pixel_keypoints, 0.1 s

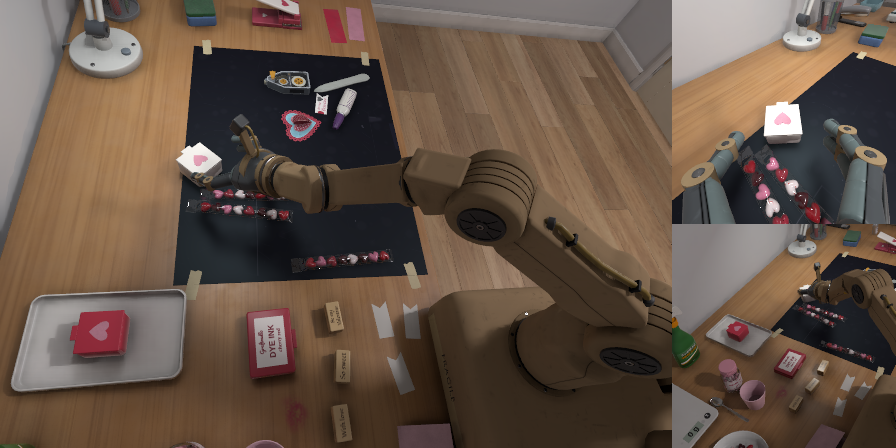R -191 -105 649, -76 -26 60, 60 -65 47, 80, tips 0 -48 122, 10 46 123, -10 47 124. Camera 625, 17 -47 -87

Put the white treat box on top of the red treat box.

R428430528361429525399384516t500507500i500496500m500496500
